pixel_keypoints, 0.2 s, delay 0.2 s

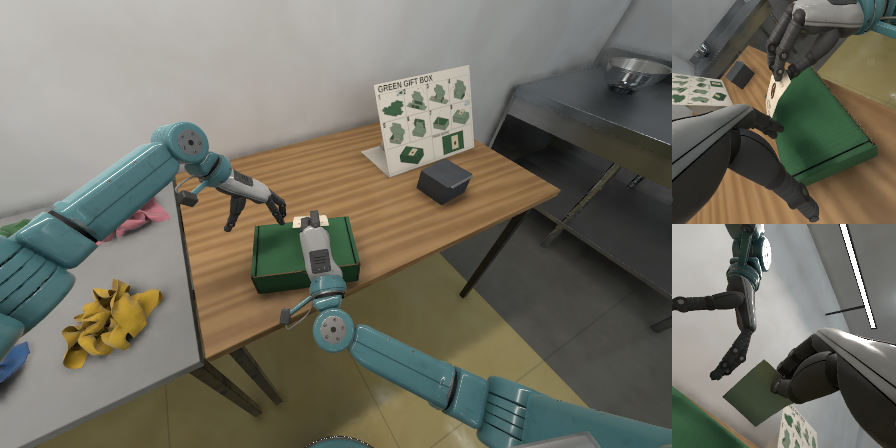R -54 2 566, -14 -45 88, -10 -88 -46, 0, tips 15 42 124, 21 53 125, 4 52 125. L -184 -2 604, -13 71 69, -93 16 -34, 96, tips 15 12 123, 21 -106 124, 4 -107 125. Base. Head -8 47. Camera 1360, 0 -68 -73

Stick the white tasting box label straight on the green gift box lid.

R479560524476519519474506520t501508497i499494497m500496498 L417436508t500500500i500500499m500500500 B500500500
